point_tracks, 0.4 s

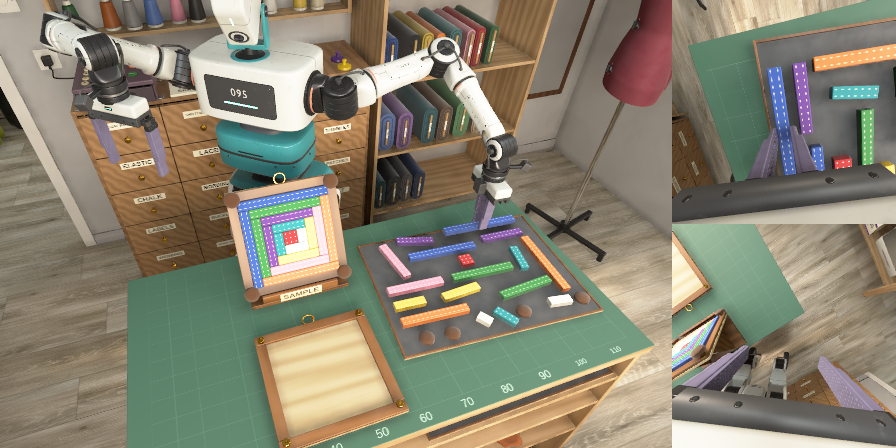R -458 -140 1036, 0 74 67, -93 -24 27, 128. L 429 -7 1331, 0 74 67, 25 65 -71, 23. Base. Camera 939, 0 -74 -68
0: (120.3, 115.9, 0.955)
1: (163.7, 169.3, 1.016)
2: (111.8, 156.0, 1.056)
10: (488.3, 188.9, 1.250)
11: (482.5, 225.4, 1.316)
12: (475.6, 216.1, 1.346)
base: (0.000, 0.000, 0.000)

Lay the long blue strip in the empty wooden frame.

0: (120.2, 115.9, 0.955)
1: (163.5, 169.2, 1.016)
2: (111.7, 156.0, 1.056)
10: (472.8, 189.9, 1.192)
11: (465.8, 225.4, 1.266)
12: (462.4, 220.8, 1.281)
